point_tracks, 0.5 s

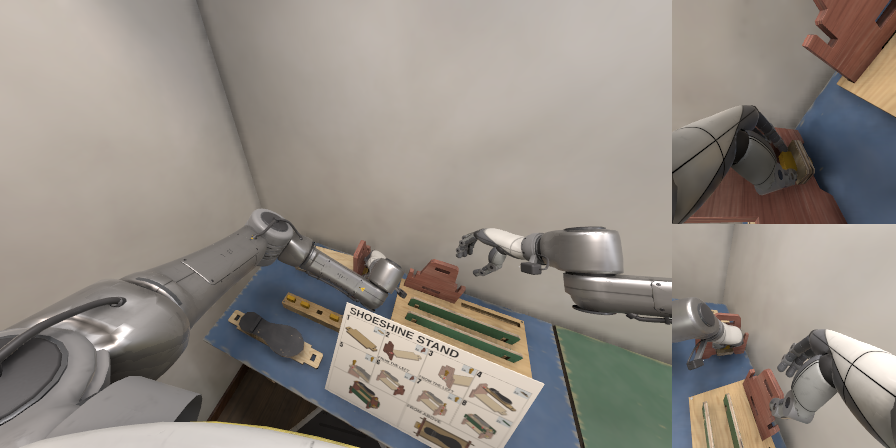R 359 103 602, -15 67 73, -28 -74 61, 42, tips 14 22 134, 24 79 136, 6 80 135, -11 80 131. L 117 180 846, -40 50 77, -41 65 -64, 16, tips 15 -29 134, 16 -72 135, 7 -49 68, -11 -47 60. Base. Camera 803, 0 -70 -71
0: (499.6, 232.9, 0.514)
1: (476.5, 271.3, 0.583)
2: (461.5, 251.9, 0.621)
3: (0.014, 0.022, 0.134)
4: (0.024, 0.079, 0.136)
5: (0.006, 0.080, 0.135)
6: (-0.011, 0.080, 0.131)
10: (383.8, 258.6, 0.754)
11: (364.4, 274.4, 0.835)
12: (367.4, 267.0, 0.858)
13: (0.015, -0.029, 0.134)
14: (0.016, -0.072, 0.135)
15: (0.007, -0.049, 0.068)
16: (-0.011, -0.047, 0.060)
base: (0.000, 0.000, 0.000)

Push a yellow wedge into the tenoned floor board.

0: (499.4, 232.9, 0.515)
1: (476.4, 271.2, 0.583)
2: (461.4, 251.8, 0.621)
3: (0.013, 0.022, 0.134)
4: (0.024, 0.079, 0.135)
5: (0.006, 0.079, 0.135)
10: (383.8, 258.8, 0.755)
11: (364.4, 274.5, 0.837)
12: (367.3, 267.4, 0.858)
13: (0.015, -0.028, 0.134)
14: (0.016, -0.073, 0.135)
15: (0.007, -0.048, 0.069)
16: (-0.011, -0.046, 0.061)
